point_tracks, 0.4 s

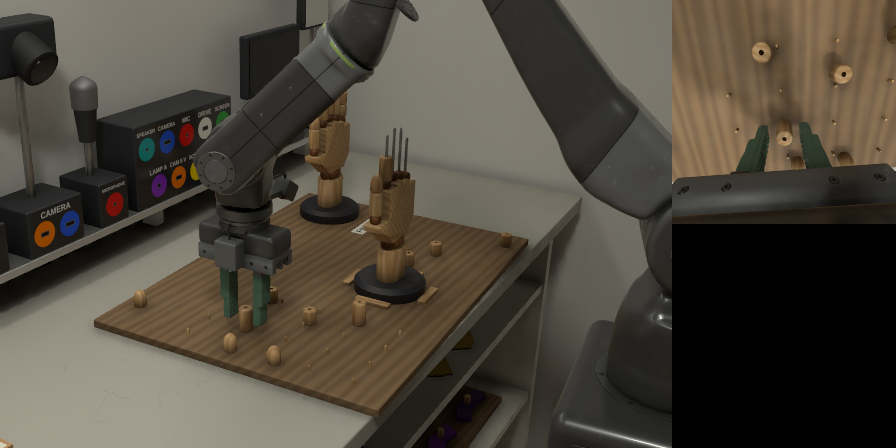R -118 113 1167, -3 92 38, 88 20 -43, 34. Base. Camera 585, 3 -93 -38
0: (243.7, 224.5, 1.121)
1: (227.1, 304.8, 1.178)
2: (262.2, 315.1, 1.155)
base: (0.000, 0.000, 0.000)

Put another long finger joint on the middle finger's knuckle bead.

0: (243.8, 224.4, 1.121)
1: (236.8, 307.5, 1.172)
2: (252.5, 312.0, 1.162)
